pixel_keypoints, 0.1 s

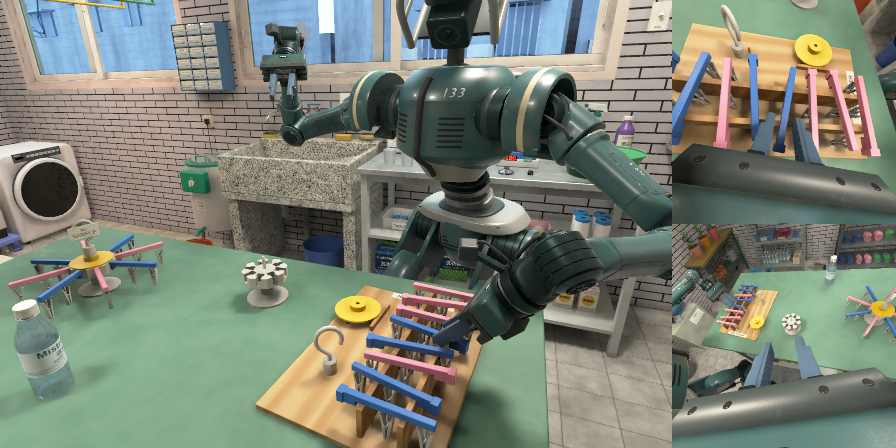R -131 -307 978, -2 86 -50, -100 2 6, 30. L 169 164 624, -50 57 65, 60 -32 74, 26. Base. Camera 462, -4 -93 -37

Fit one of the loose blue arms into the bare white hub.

R449257500 L670605499612653485606663515 B500500500
